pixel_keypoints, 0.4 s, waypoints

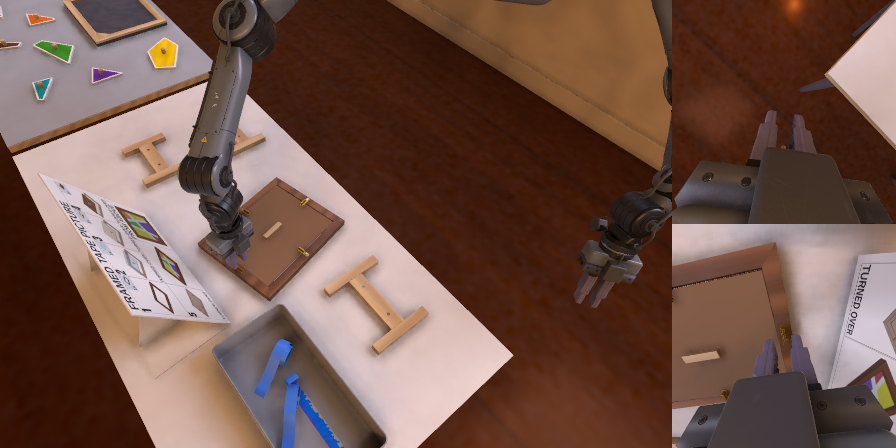R -237 82 1033, -4 59 80, -61 62 -49, 20. L 534 156 924, -15 84 53, -95 -27 15, 20. Base. Camera 960, 4 -59 -80

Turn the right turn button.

R395520532408554529396569529 L775540500 B500500500
